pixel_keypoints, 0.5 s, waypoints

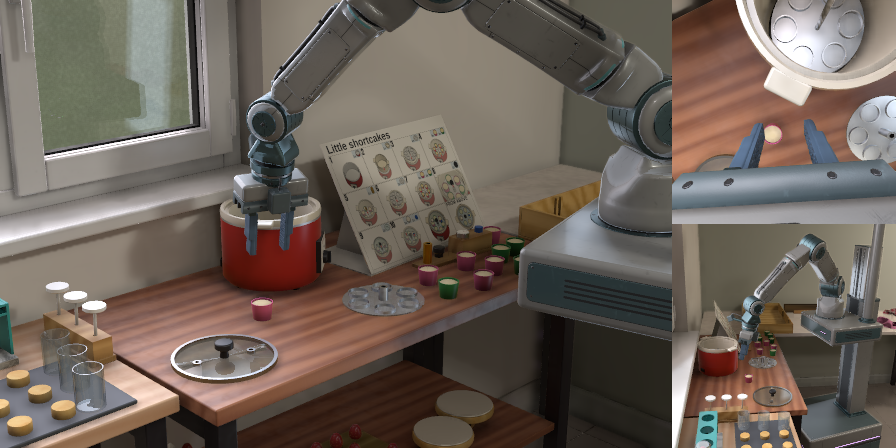R -110 32 1692, -8 88 47, 90 -14 41, 46. Base. Camera 1343, -1 -95 -31

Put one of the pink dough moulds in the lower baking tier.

R431519491406616495443606496 B500500500
